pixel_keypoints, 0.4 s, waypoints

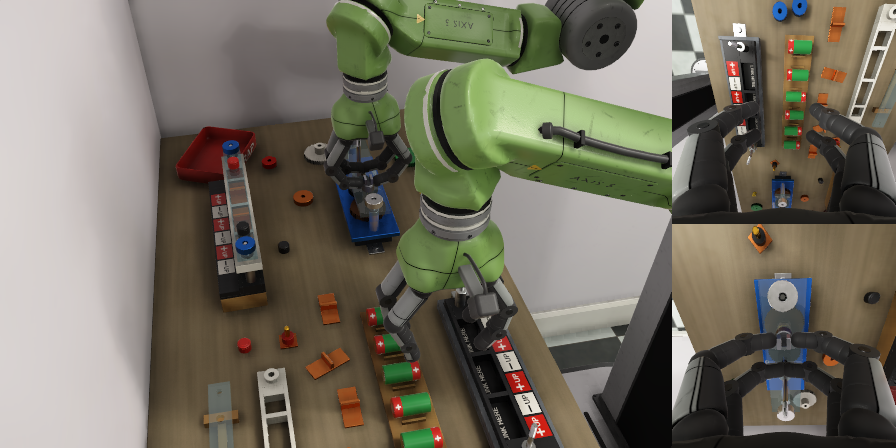R 44 -64 997, 3 75 66, -98 14 -11, 13, tips 19 -14 129, 18 15 129, -18 5 129, -18 -5 129. L 108 108 681, 4 75 66, -98 15 -11, 56, tips 18 36 147, 18 -36 147, -18 -36 147, -18 36 147. Base. Camera 683, -3 -75 -66

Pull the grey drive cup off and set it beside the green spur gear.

R528329500535432499522434500t500529478i500460462m500464462r500536462 L613528500566667499642647500t500501500i500499500m500499500r500501500 B500500500
